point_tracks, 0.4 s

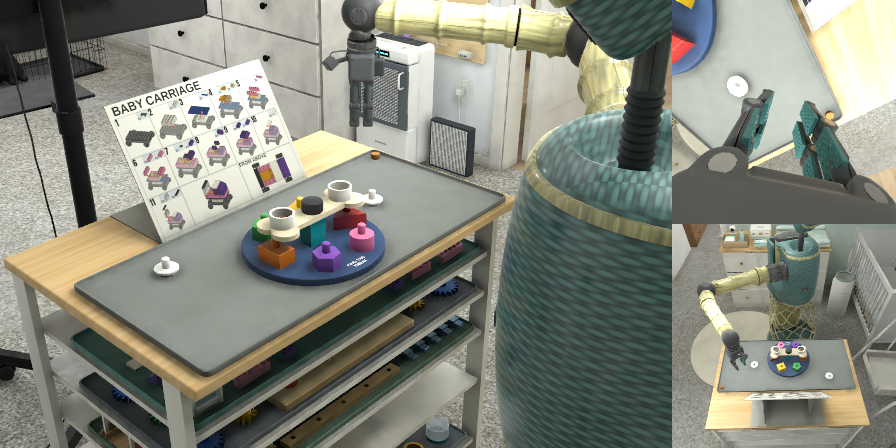R 57 -245 1937, 1 88 47, 4 -47 88, 38. Base. Camera 871, -2 -88 -47
0: (360.6, 61.7, 1.881)
1: (360.1, 118.3, 1.912)
2: (360.6, 109.2, 1.963)
base: (0.000, 0.000, 0.000)

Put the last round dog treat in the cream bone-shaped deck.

0: (375.4, 53.7, 1.965)
1: (374.8, 108.1, 1.996)
2: (374.9, 99.4, 2.047)
